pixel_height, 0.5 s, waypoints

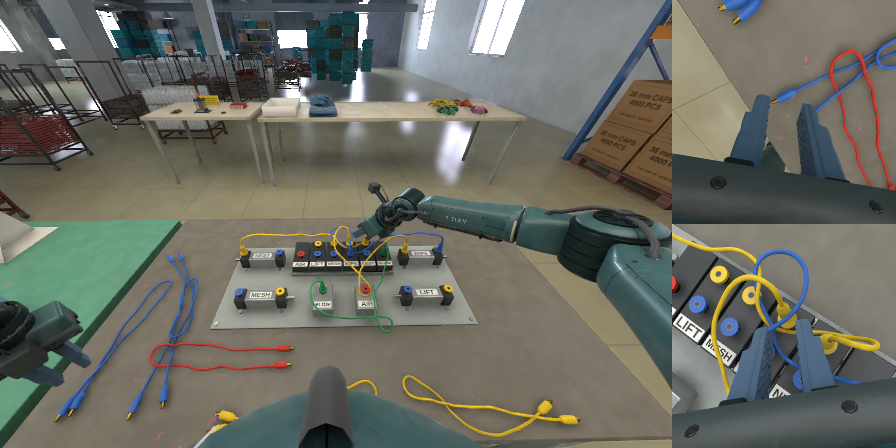R 73 451 518, -45 78 44, 69 0 72, 21. L -457 433 141, 0 100 -1, 62 1 79, 24. Base. Head -2 39. Camera 585, 0 63 78, 100 0 0

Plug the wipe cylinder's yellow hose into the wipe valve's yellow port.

R351235098499500499500 L068368152 B500500500 E500500
